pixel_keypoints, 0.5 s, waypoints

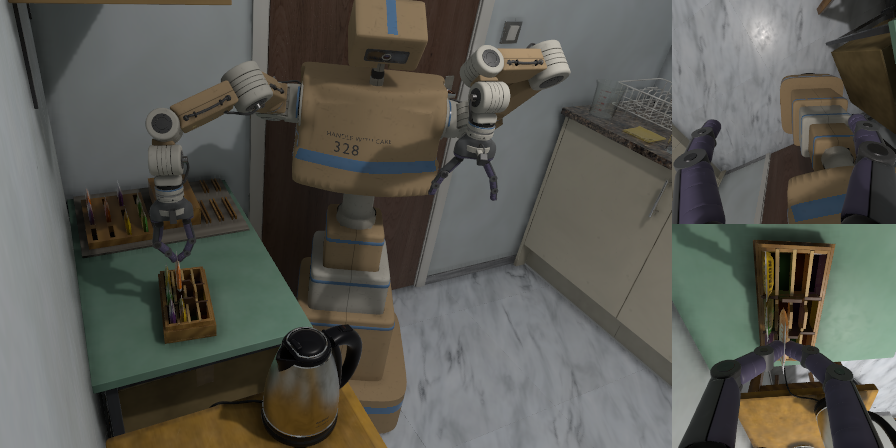R -370 75 1251, -3 90 44, 95 -11 31, 0, tips 0 -6 145, 0 7 146. L 303 -75 1280, -10 83 54, -99 -9 -5, 126, tips 0 75 146, 0 -74 147. Base. Camera 937, 10 -83 -54

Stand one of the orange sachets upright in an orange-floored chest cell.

R337490509337558511345556511t500522487i500468479 L638383500 B500500500
